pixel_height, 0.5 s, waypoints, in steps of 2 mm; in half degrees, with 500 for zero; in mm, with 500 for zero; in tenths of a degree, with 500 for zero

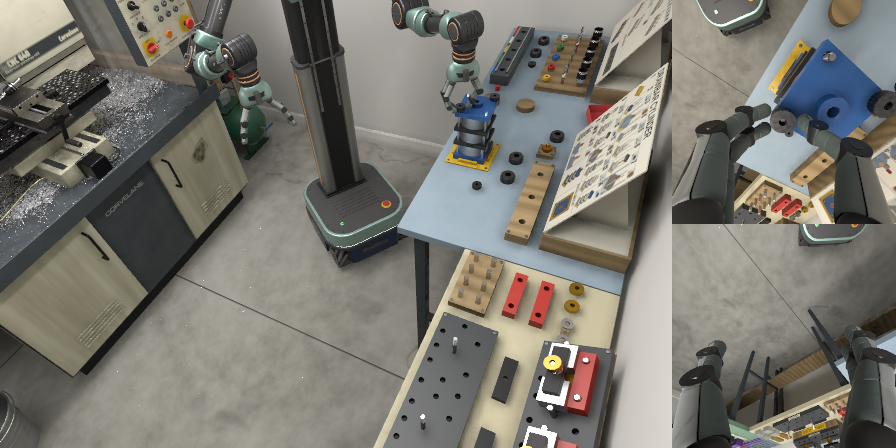R -315 769 1083, 7 99 -10, 91 -2 42, 126, tips 0 -75 146, 12 74 147, -12 74 147. L 246 820 1155, 0 100 1, 100 0 6, 28, tips 0 23 145, 12 -22 146, -12 -22 146. Base. Camera 1866, -11 74 66, 99 15 0

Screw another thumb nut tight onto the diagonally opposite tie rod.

R267128549499500501500 L459104523500371500501t500499500i500501500m500501500 B501500500
